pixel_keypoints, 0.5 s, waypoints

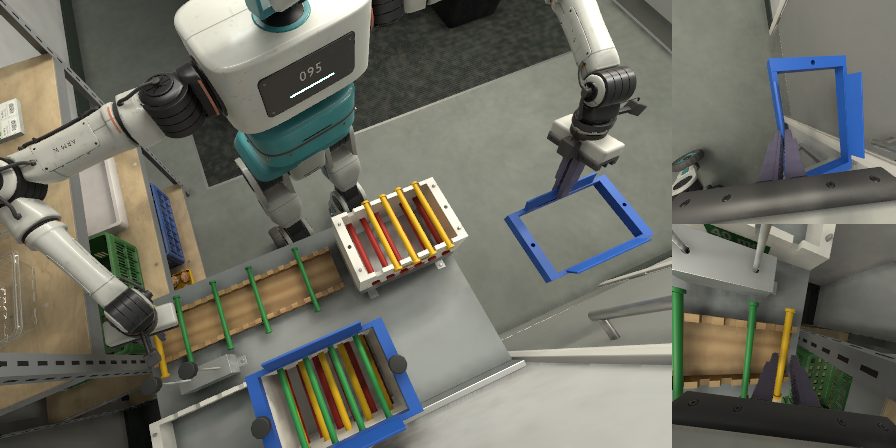R -443 279 828, -27 48 84, -88 23 -42, 21. L 529 -78 797, 17 64 75, 35 67 -65, 5. Base. Camera 912, -4 -37 -93

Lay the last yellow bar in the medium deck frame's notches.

R314658538331669533313677533 L740387499725452501719445496 B500500500
